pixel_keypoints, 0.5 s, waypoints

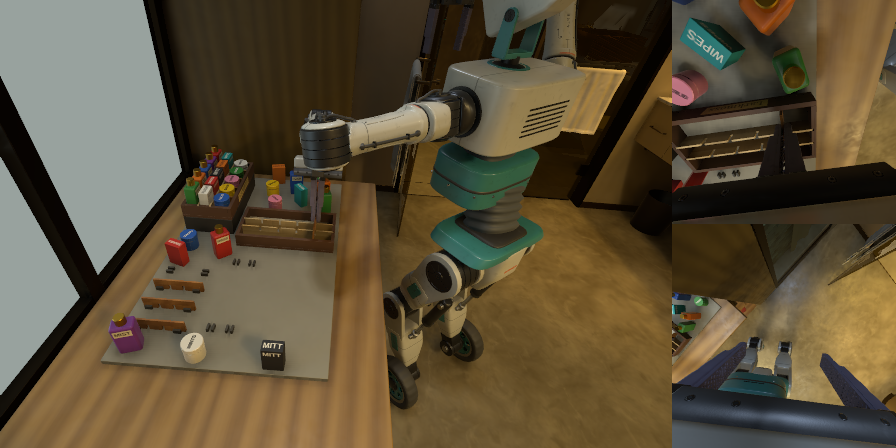R 336 -555 1120, -6 79 61, 83 -29 47, 128. L -57 -21 1007, -7 94 33, 100 7 0, 3. Base. Camera 664, 6 -79 -61

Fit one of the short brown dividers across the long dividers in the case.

R615170500 L482428504485491504473489504 B500500500
